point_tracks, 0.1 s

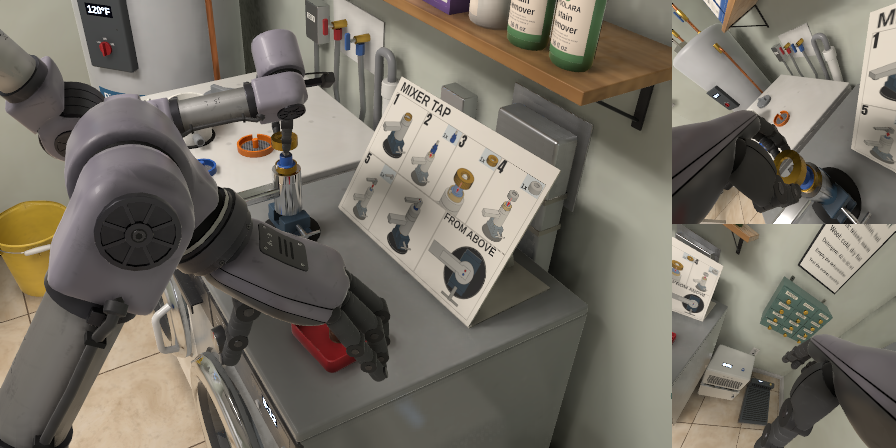R -29 102 572, 1 81 59, 99 -9 11, 96, tips 15 -12 123, 26 105 124, 5 106 125, -16 106 122, -40 102 103. L -95 -159 1249, 1 81 58, 20 57 -80, 41, tips 14 -18 124, 23 -74 126, 5 -74 125, -12 -43 56, -28 -40 50. Base. Camera 822, -1 -81 -59
0: (293.9, 229.3, 0.502)
1: (230.9, 351.9, 0.566)
2: (368.0, 336.1, 0.579)
3: (0.015, -0.012, 0.123)
4: (0.026, 0.105, 0.124)
5: (0.005, 0.106, 0.125)
6: (-0.016, 0.106, 0.122)
7: (-0.040, 0.102, 0.103)
10: (279.7, 75.3, 1.179)
11: (285.7, 144.5, 1.225)
12: (281.1, 129.0, 1.273)
13: (0.014, -0.018, 0.124)
14: (0.023, -0.074, 0.126)
15: (0.005, -0.074, 0.125)
16: (-0.012, -0.043, 0.056)
17: (-0.028, -0.040, 0.050)
base: (0.000, 0.000, 0.000)

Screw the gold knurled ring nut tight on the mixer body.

0: (293.7, 229.4, 0.502)
1: (230.7, 351.9, 0.566)
2: (367.8, 336.2, 0.579)
10: (280.4, 88.9, 1.193)
11: (286.2, 154.6, 1.246)
12: (282.0, 142.5, 1.282)
13: (0.017, -0.044, 0.118)
14: (0.022, -0.061, 0.123)
15: (0.005, -0.061, 0.122)
17: (-0.027, -0.040, 0.051)
